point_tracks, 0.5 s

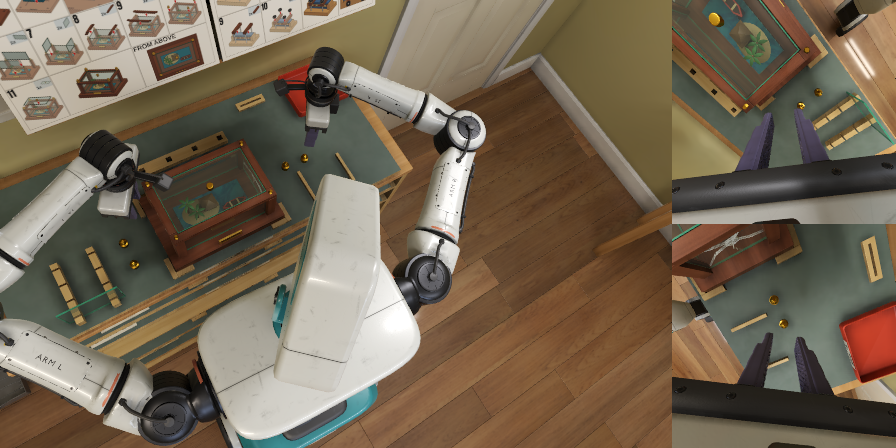R -63 -218 1248, -17 35 92, 2 -94 35, 34. L -418 -39 1052, -22 27 94, -4 96 -29, 32. Base. Camera 1237, 17 -35 -92
0: (315.6, 105.8, 1.137)
1: (308.7, 143.0, 1.238)
2: (309.5, 123.8, 1.257)
10: (120.6, 183.7, 0.940)
11: (128.7, 215.8, 1.045)
12: (132.6, 191.9, 1.059)
base: (0.000, 0.000, 0.000)

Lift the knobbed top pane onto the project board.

0: (317.6, 101.8, 1.089)
1: (300.2, 135.5, 1.191)
2: (321.1, 126.4, 1.209)
10: (183.8, 165.0, 0.974)
11: (176.8, 192.4, 1.079)
12: (195.3, 176.6, 1.096)
